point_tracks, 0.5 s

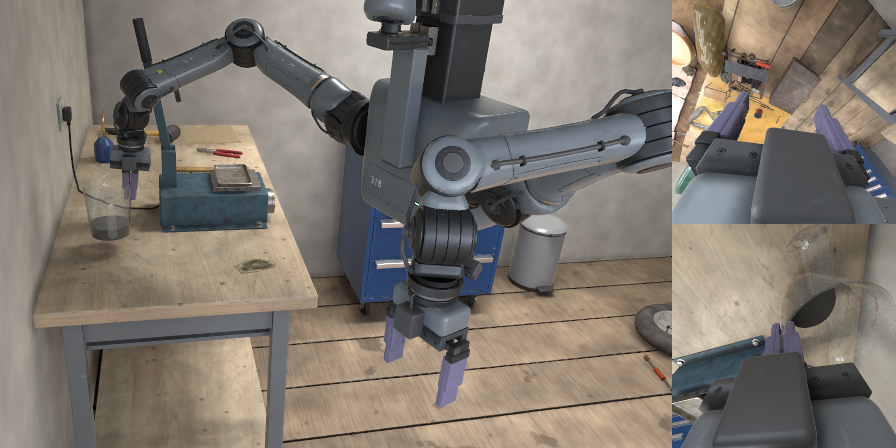R -533 -78 1657, -14 91 38, -97 -6 -22, 7. L 112 200 861, -8 90 43, -58 -39 71, 94. Base. Camera 837, 8 -90 -43
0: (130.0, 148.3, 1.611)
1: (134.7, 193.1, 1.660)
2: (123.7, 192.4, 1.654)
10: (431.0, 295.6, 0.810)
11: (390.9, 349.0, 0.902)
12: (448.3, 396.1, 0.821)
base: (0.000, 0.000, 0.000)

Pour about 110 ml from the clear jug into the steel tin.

0: (172.0, 143.0, 1.625)
1: (173.7, 188.6, 1.664)
2: (165.8, 187.8, 1.662)
10: (430.7, 295.5, 0.810)
11: (390.6, 349.0, 0.902)
12: (448.0, 396.0, 0.821)
